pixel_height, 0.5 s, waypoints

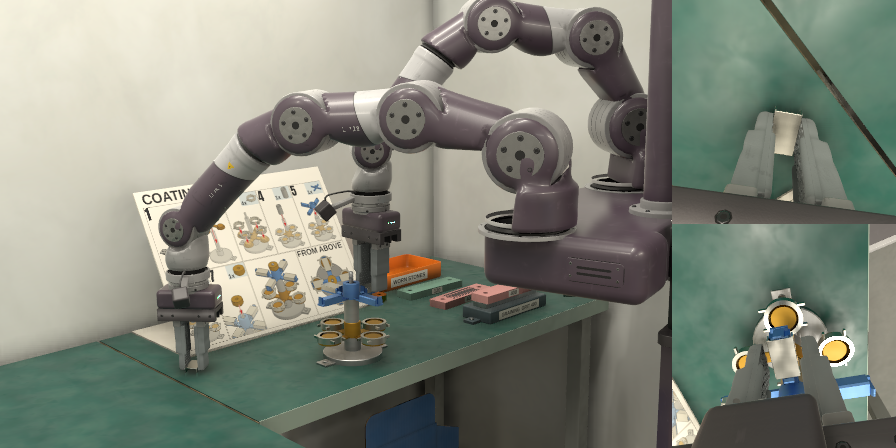R 49 399 1453, -1 100 0, 65 1 -76, 28. L -243 503 1376, 1 100 0, -99 1 16, 19. Base. Camera 519, -1 20 98, 100 3 0

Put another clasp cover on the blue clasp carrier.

R383251165500499500504 L212328067500512500481 B500500500
